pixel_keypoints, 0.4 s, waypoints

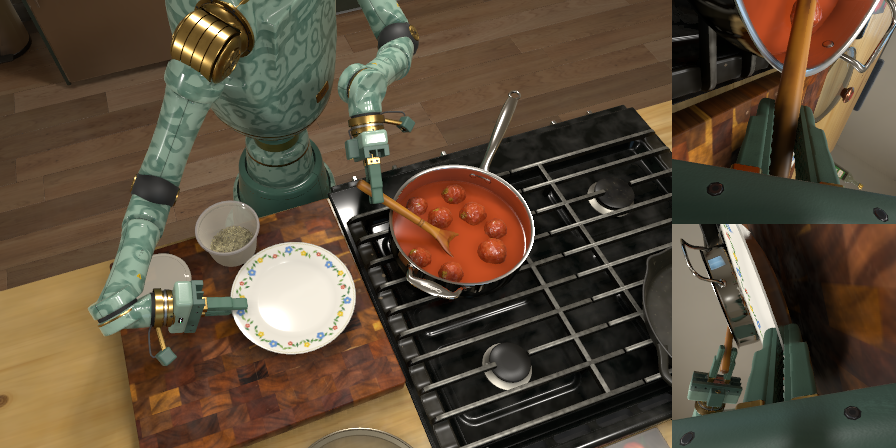R -175 148 1052, 92 2 39, -33 57 75, 3. L 77 -51 1103, 13 99 6, 14 4 -99, 17. Camera 1032, -1 -54 -84

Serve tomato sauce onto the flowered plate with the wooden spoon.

R335624498404616499402622495 L531365500540458508538459493
